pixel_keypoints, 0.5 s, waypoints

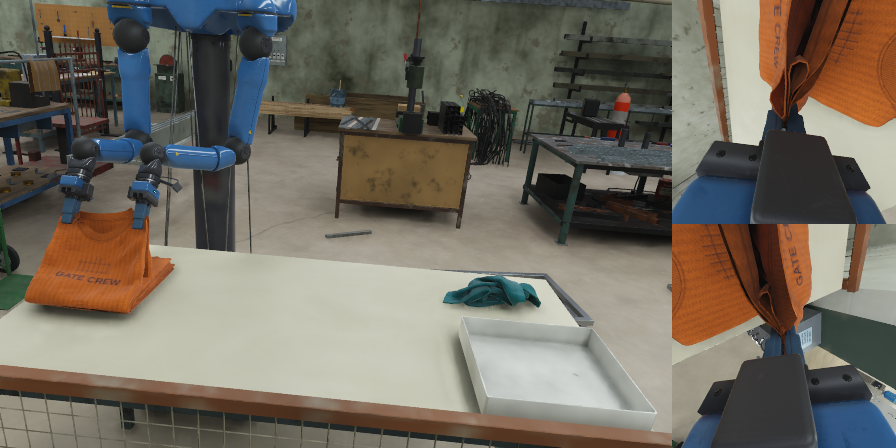R -781 -11 1453, -8 96 -25, -1 -26 -97, 9. L -572 6 1446, -8 96 -25, 1 26 97, 10. Base. Camera 736, 6 -94 -35

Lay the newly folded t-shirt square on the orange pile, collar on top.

R264454581255506569252502576 L327461580320514568317510575 B500500500
